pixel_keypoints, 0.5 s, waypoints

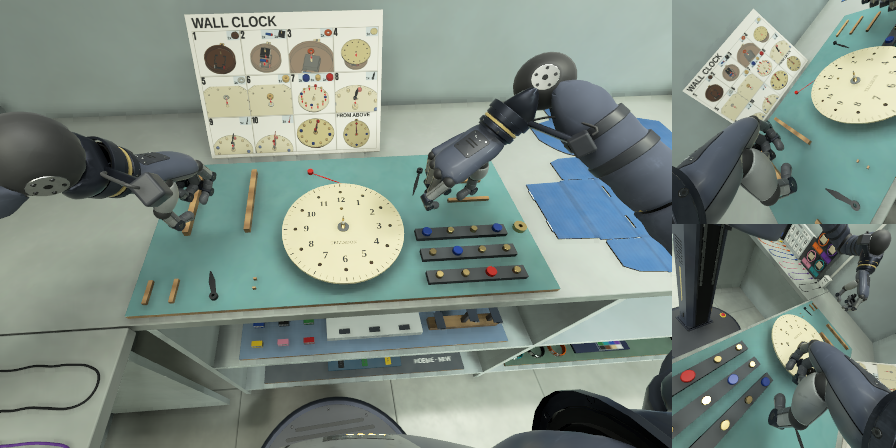R 196 -36 546, -1 59 80, -92 32 -24, 24, tips 17 20 107, 17 74 108, 7 44 74, -10 40 66, -22 40 58. L -220 -19 486, 0 60 80, -36 75 -56, 11, tips 17 -29 107, 18 -65 108, 7 -44 74, -10 -41 66, -21 -39 60. Camera 518, 0 -60 -80

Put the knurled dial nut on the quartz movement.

R730399544694461548687486524t500500500i500500500m500500500r500500500l500499501 L328392500355493497369468503t501500500i500500500m500500500r500500500l500500500
